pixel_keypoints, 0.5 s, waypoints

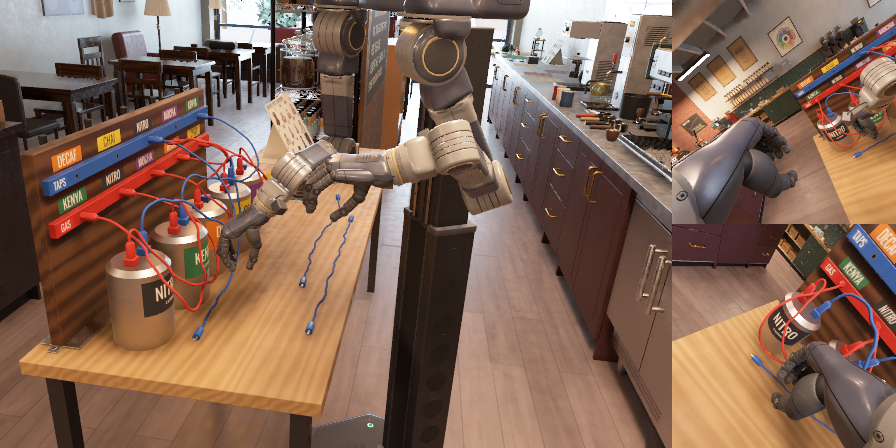R -211 90 1263, -2 92 39, -99 2 -11, 21, tips 15 29 124, 21 65 126, 4 65 125, -13 65 121, -27 68 109. L -18 -27 962, -50 74 45, 85 51 11, 26, tips 15 -26 124, 21 -67 125, 4 -67 125, -12 -68 122, -28 -69 109. Base. Camera 734, 4 -93 -37

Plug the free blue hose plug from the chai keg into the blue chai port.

R391552505400629495380625501t500499501i500500500m500501499r500500500l500500500 L525390500501486500476463499t501500500i500500500m500499500r500500500l499500501 B500500500
